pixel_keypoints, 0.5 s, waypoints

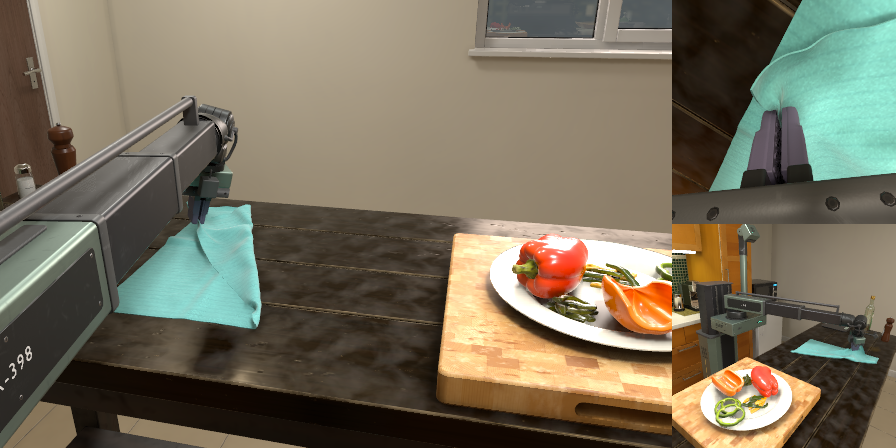R -273 -18 1143, -25 89 37, 86 3 51, 3. Base. Camera 453, -1 -93 -38

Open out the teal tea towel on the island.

R452384496404438491415452493 B500500500
